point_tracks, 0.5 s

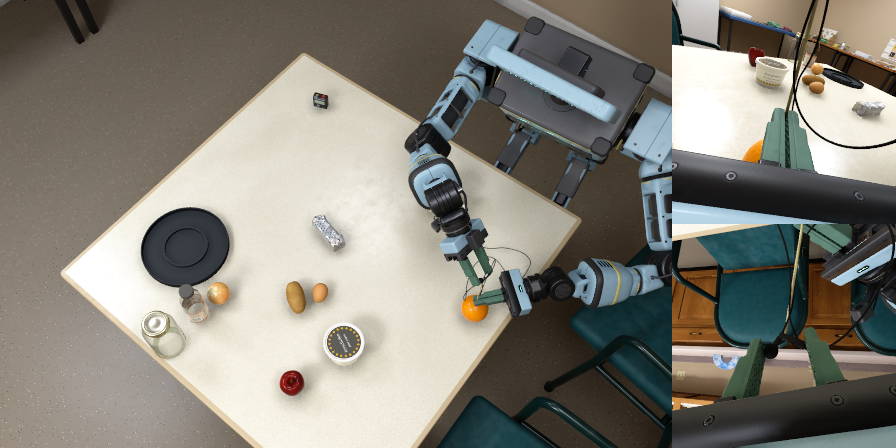R 340 119 1545, 46 85 24, 67 -52 53, 41. L 365 196 1690, -98 20 -1, -19 -88 44, 1. Base. Camera 1680, -3 -49 -87
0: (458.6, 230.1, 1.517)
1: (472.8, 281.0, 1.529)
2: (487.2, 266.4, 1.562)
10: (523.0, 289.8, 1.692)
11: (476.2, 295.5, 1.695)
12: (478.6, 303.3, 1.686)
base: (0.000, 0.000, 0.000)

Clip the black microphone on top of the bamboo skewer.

0: (458.2, 233.0, 1.527)
1: (473.4, 282.2, 1.542)
2: (485.5, 270.1, 1.569)
10: (522.5, 291.3, 1.700)
11: (475.8, 297.9, 1.706)
12: (478.0, 305.1, 1.697)
